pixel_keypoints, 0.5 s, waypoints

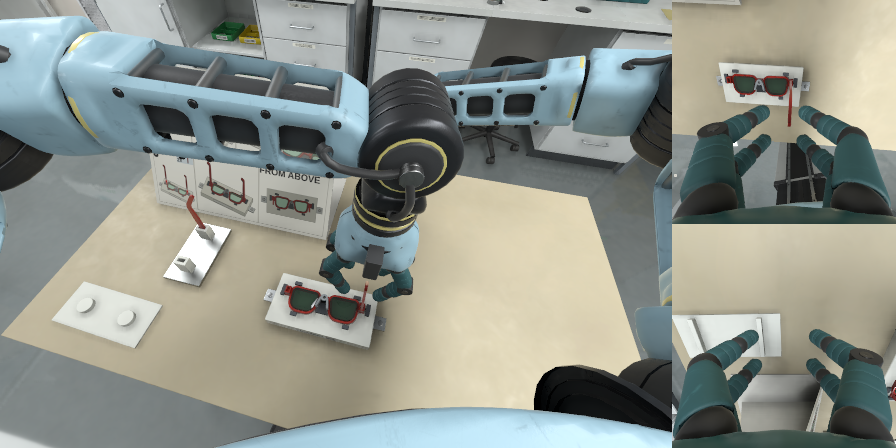R 95 -52 600, 0 58 81, -24 79 -56, 52, tips 19 -34 131, 19 34 131, -19 34 131, -19 -34 131. L 37 70 378, -6 60 80, 98 20 -8, 29, tips 19 23 131, 19 -23 131, -19 -23 131, -19 23 131. Base. Camera 534, 0 -58 -81

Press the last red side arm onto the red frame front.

R551395500546441503540483497t500500500i500500500m500500500r500500500 L432394530465491543428508498t500500500i500500500m500500500r500500500 B500500500
